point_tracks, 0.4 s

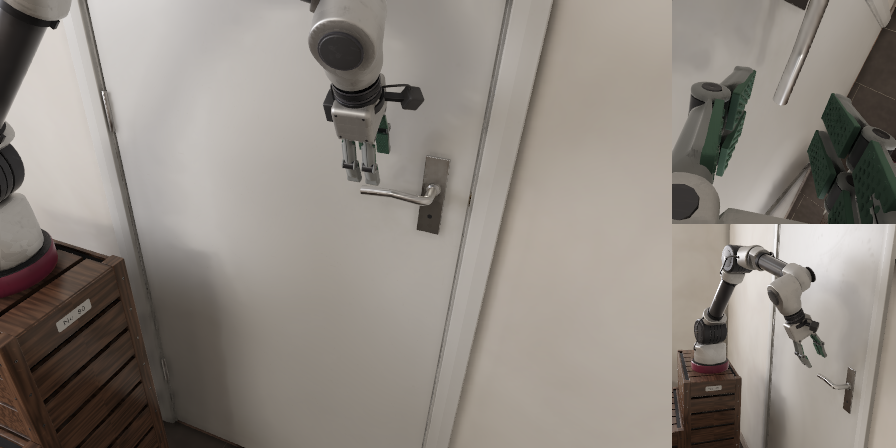R 52 -104 783, 16 50 85, -31 85 -44, 51. Camera 1417, 3 -85 -52
0: (359.0, 104.0, 0.680)
1: (373.8, 140.0, 0.798)
2: (361.2, 175.6, 0.767)

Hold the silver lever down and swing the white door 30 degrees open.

0: (358.9, 104.0, 0.684)
1: (374.0, 140.7, 0.801)
2: (362.3, 176.0, 0.769)
